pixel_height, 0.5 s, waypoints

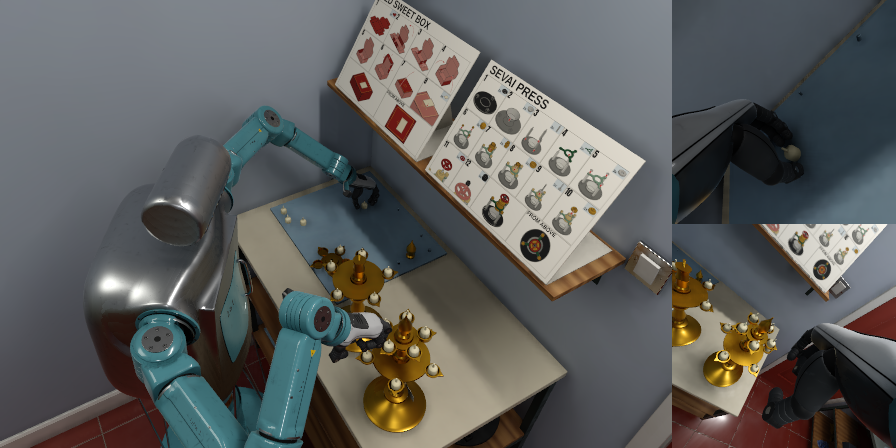R 39 929 584, 0 100 0, 92 0 40, 31, tips 16 15 107, 16 78 107, 6 43 74. L 89 1319 1415, 0 100 0, -88 0 -47, 37, tips 15 -21 124, 24 -73 125, 6 -73 125. Base. Camera 1347, 0 71 71, 100 1 0

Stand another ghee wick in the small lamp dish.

R358350418500500500499t500500500i500500500m500500500 L363202028500500500486t500492500i500508500m500508500 B500500500
